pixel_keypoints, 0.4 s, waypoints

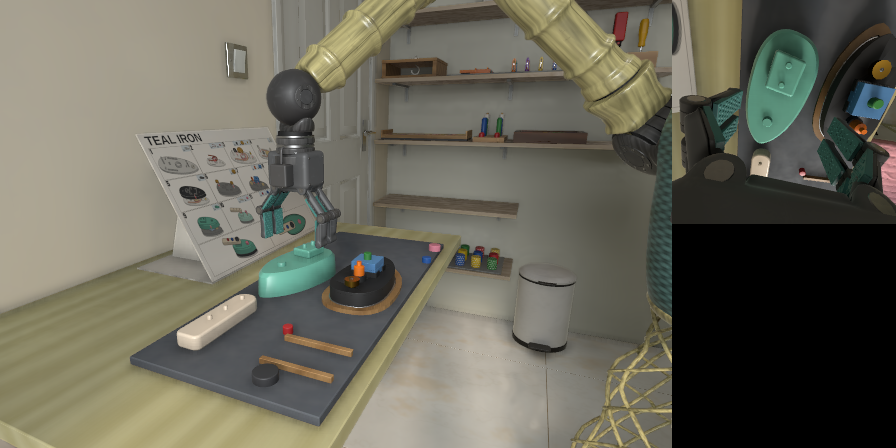R -65 22 732, 1 97 25, 85 13 -51, 101. Camera 306, 0 -97 -25

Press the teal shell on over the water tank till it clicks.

R447441511425533514476552505
